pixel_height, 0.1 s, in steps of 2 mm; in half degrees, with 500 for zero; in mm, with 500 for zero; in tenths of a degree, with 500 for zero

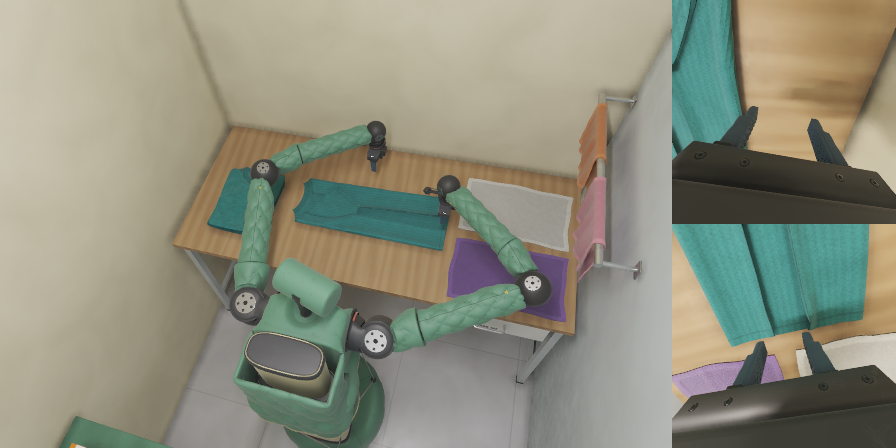R 284 1784 1148, 0 100 0, 28 0 96, 50. L 17 1784 1457, 0 100 0, 40 0 92, 70. Base. Camera 2698, -8 84 54, 100 10 0

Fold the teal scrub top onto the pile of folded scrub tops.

R443215457500501500500 L376162457500501500500 B500500500
